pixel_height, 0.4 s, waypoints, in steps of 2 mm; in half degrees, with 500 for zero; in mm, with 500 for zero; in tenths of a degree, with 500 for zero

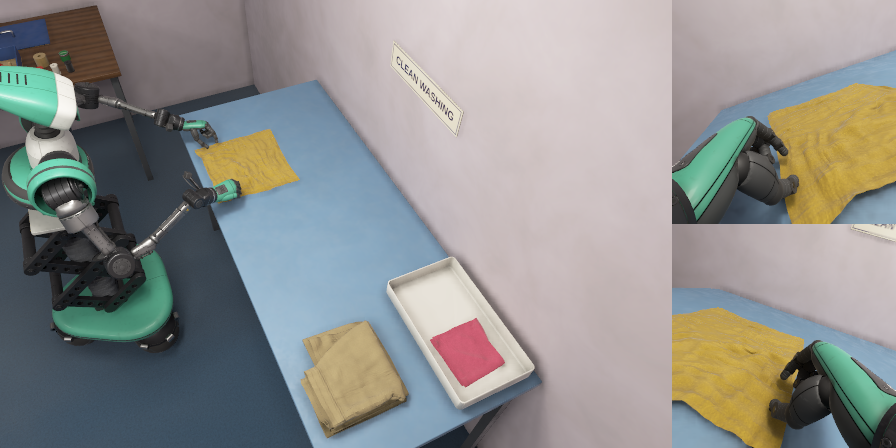R -375 1491 1383, 13 85 51, 84 -37 40, 18, tips 15 24 124, 15 70 125, 6 43 74, -10 40 66, -22 39 59. L -504 1491 1663, 49 84 -22, -83 38 -40, 17, tips 15 -24 124, 15 -69 126, 6 -43 74, -10 -40 66, -22 -39 60. Base. Camera 2320, 2 77 63, 100 -2 0

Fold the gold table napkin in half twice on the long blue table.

R232190414500500500499t500500500i500500500m500500499r500500500l500500499 L210143413500500500501t500500500i500500500m500500499r500500500l500500500 B500500500
